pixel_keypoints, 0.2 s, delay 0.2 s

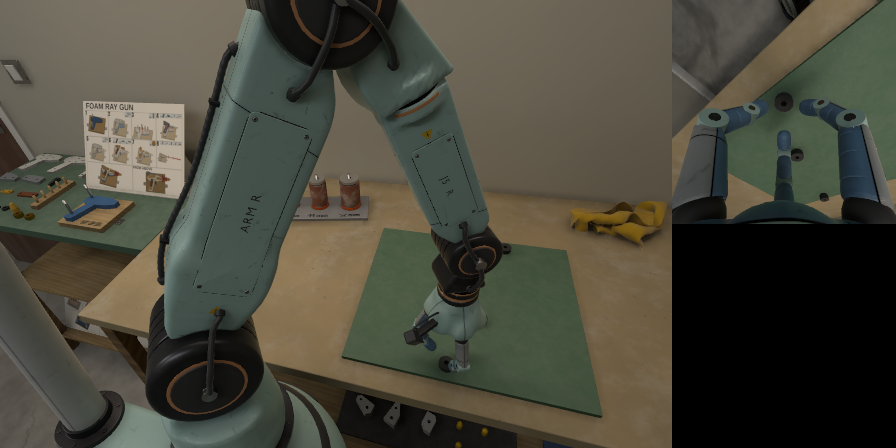R 197 219 662, 10 78 62, -8 -62 78, 42, tips 0 -29 147, 25 14 147, -25 15 147. Base. Camera 664, -9 -78 -62

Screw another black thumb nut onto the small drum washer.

R616639535615726529604677533t500500500i500500500m500500500 B500500500
